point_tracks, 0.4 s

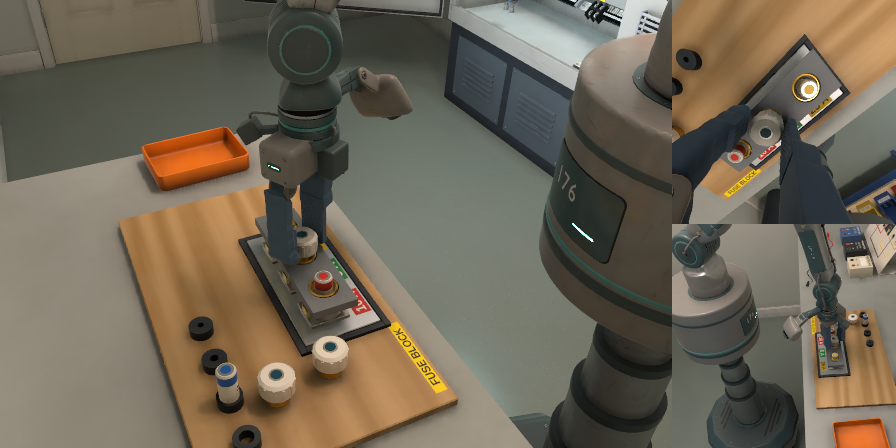R -30 11 798, 0 80 60, 58 -49 65, 43. Camera 566, 0 -80 -60
0: (307.5, 146.9, 0.726)
1: (294.5, 244.8, 0.777)
2: (325.4, 219.5, 0.818)

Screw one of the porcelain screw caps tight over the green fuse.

0: (307.6, 148.1, 0.724)
1: (297.9, 242.3, 0.781)
2: (321.1, 224.2, 0.811)
